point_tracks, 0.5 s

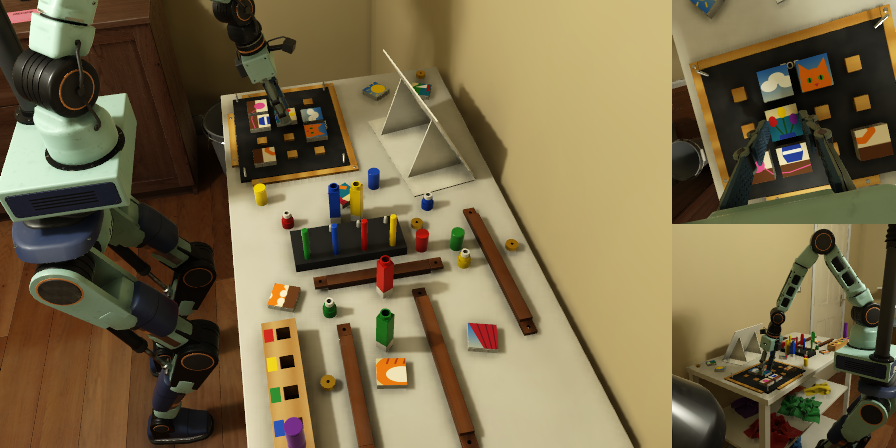R -128 -275 1475, 30 62 72, 18 71 -68, 49. Base. Camera 1730, -4 -68 -73
0: (262.5, 68.8, 1.388)
1: (280.1, 100.7, 1.499)
2: (283.5, 117.4, 1.452)
base: (0.000, 0.000, 0.000)

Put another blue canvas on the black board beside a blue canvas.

0: (262.9, 72.0, 1.394)
1: (280.0, 101.7, 1.510)
2: (284.1, 122.1, 1.453)
